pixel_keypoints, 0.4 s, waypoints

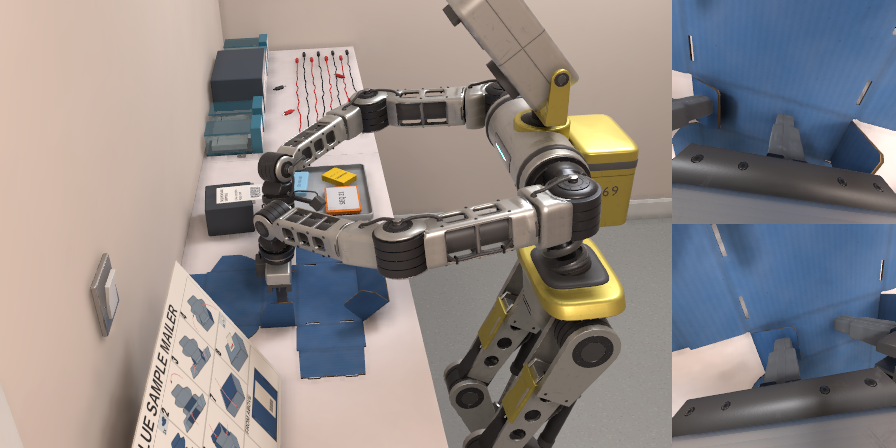R -111 83 1627, 5 96 28, 4 28 -96, 0. L -108 150 1550, 3 75 66, 5 66 -75, 0. Base. Camera 1823, -4 -85 -52

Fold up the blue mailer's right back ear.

R443487502 L441549503447618503447607503 B500500500
